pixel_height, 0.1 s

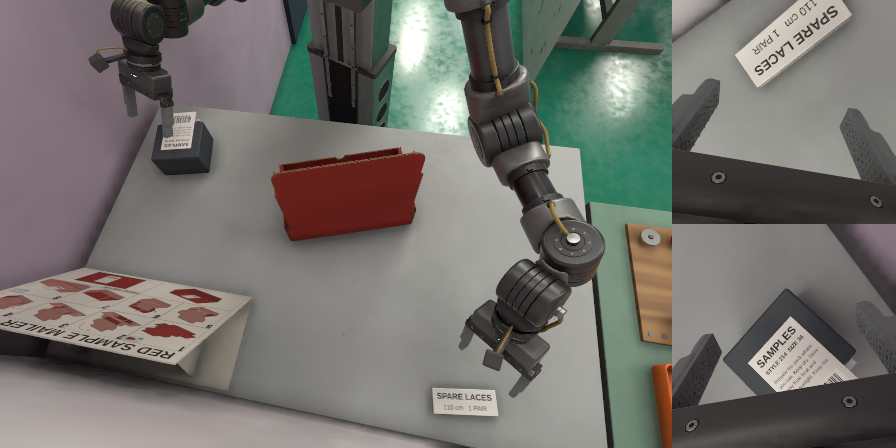R -464 640 543, -27 85 -46, -83 4 55, 110. L 236 716 24, -7 89 -44, -61 31 73, 98. Base. Camera 798, -5 92 40, 100 6 0

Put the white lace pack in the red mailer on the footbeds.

R149120158 L480382065518504514500 B500500500
